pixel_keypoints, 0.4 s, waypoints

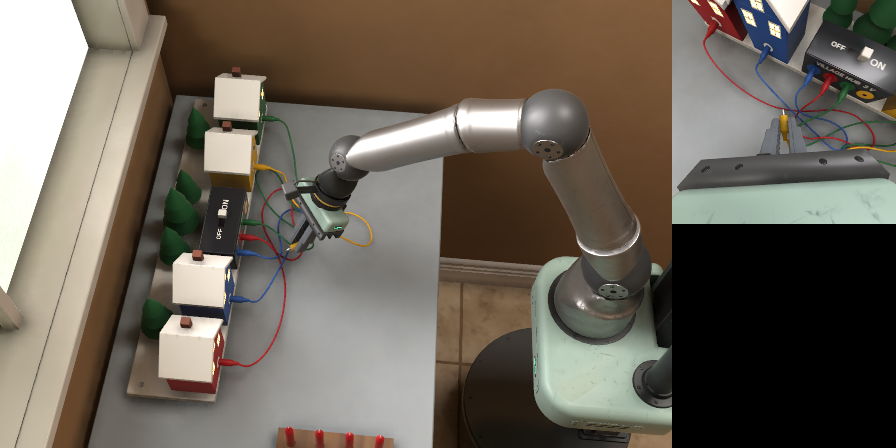R -69 33 1549, -42 65 63, -47 -75 46, 11. Camera 1441, 0 -51 -86

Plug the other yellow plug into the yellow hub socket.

R472427524443481533444467530
